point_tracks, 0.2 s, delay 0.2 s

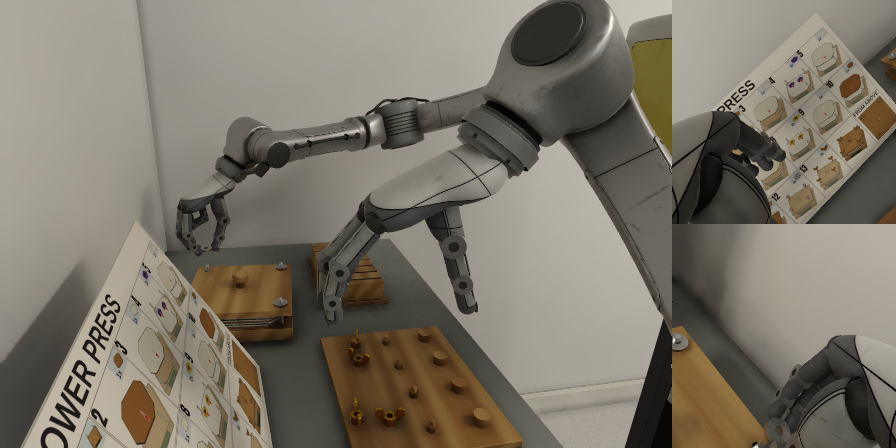R -261 44 868, -1 95 33, -90 14 -42, 16, tips 16 33 134, 25 67 135, 7 65 135, -11 47 60. L 60 68 402, -1 94 33, 100 0 5, 104, tips 9 10 133, 25 -112 135, 6 -113 135, -11 -113 131. Base. Camera 454, 2 -94 -33
0: (199.2, 186.8, 0.829)
1: (214.1, 243.5, 0.875)
2: (195.5, 246.4, 0.860)
3: (0.016, 0.033, 0.134)
4: (0.025, 0.067, 0.135)
5: (0.007, 0.065, 0.135)
6: (-0.011, 0.047, 0.060)
10: (408.0, 169.3, 0.362)
11: (464.8, 295.7, 0.405)
12: (332.7, 297.3, 0.399)
13: (0.009, 0.010, 0.133)
14: (0.025, -0.112, 0.135)
15: (0.006, -0.113, 0.135)
16: (-0.011, -0.113, 0.131)
base: (0.000, 0.000, 0.000)

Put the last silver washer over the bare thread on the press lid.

0: (198.7, 187.4, 0.829)
1: (209.6, 244.5, 0.874)
2: (198.6, 246.1, 0.865)
3: (0.015, 0.044, 0.131)
4: (0.025, 0.062, 0.134)
5: (0.006, 0.060, 0.133)
6: (-0.011, 0.046, 0.060)
10: (408.3, 169.3, 0.362)
11: (465.1, 295.7, 0.404)
12: (333.0, 297.3, 0.399)
